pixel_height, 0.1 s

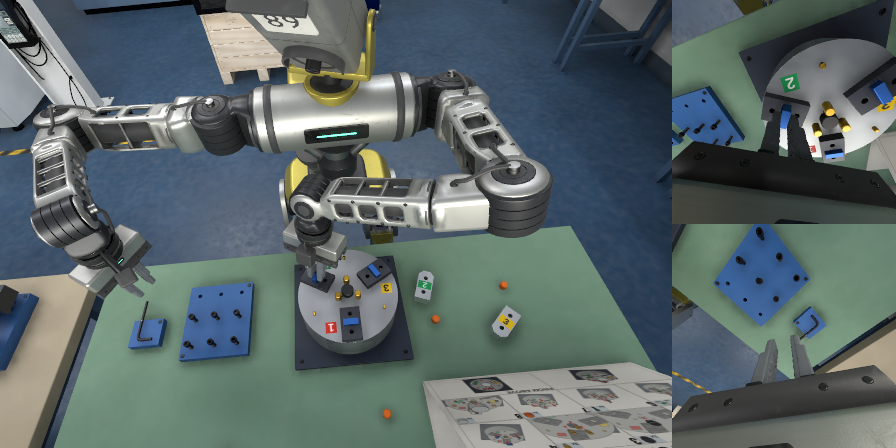R -406 576 287, 0 100 0, -44 0 -90, 20. L -77 629 331, -7 99 -14, 90 0 -43, 11. Base. Camera 757, -5 81 58, 100 6 0

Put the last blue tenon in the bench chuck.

R141284181 L316272125500500500489 B500500500
